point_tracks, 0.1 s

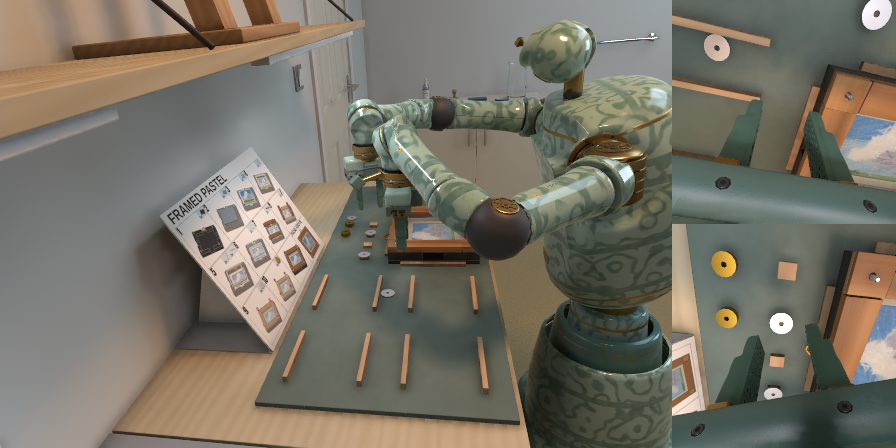R 86 -52 1201, 9 92 38, 99 -14 10, 38. L 138 30 999, 11 91 40, 19 -41 89, 38. Base. Camera 531, -10 -91 -40
0: (366.1, 155.5, 1.155)
1: (357.9, 203.9, 1.198)
2: (380.7, 200.7, 1.204)
10: (398.1, 182.6, 0.951)
11: (402.4, 231.3, 1.025)
12: (400.4, 243.5, 0.973)
base: (0.000, 0.000, 0.000)

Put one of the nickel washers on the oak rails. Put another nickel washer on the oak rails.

0: (364.2, 155.7, 1.153)
1: (355.6, 203.9, 1.198)
2: (378.4, 201.3, 1.201)
10: (383.4, 192.1, 0.911)
11: (389.0, 242.1, 0.985)
12: (386.2, 255.4, 0.933)
